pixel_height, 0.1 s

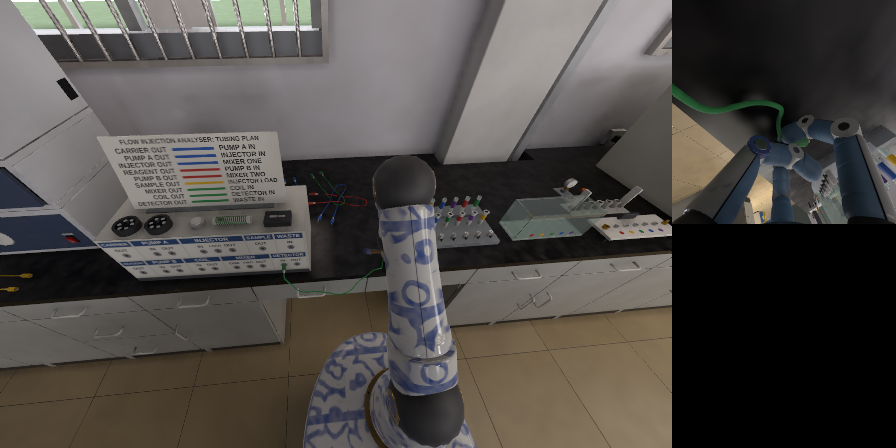R 230 750 515, 30 89 36, 56 -46 69, 14, tips 0 28 102, 8 0 126, -8 0 126. Base. Head -5 47. Camera 749, 0 73 68, 100 0 0

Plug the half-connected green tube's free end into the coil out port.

R396255020495500504498t500500499i485499489m515500489 B500500500
